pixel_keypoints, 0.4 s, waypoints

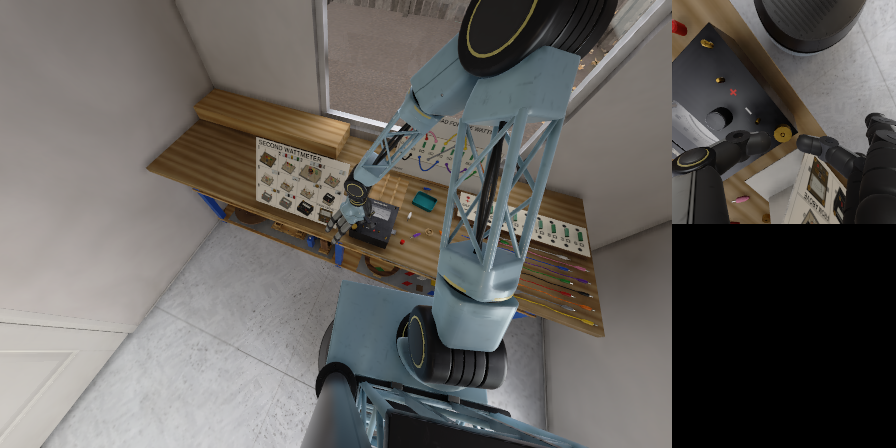R 76 4 933, 0 49 87, -89 40 -23, 30, tips 0 -28 157, 30 110 168, 0 25 160, -30 107 170. Base. Camera 1663, 0 -49 -87

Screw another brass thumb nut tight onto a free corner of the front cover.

R519475493523494495511504492t500499500i500514490m500501500r500518488 B500500500
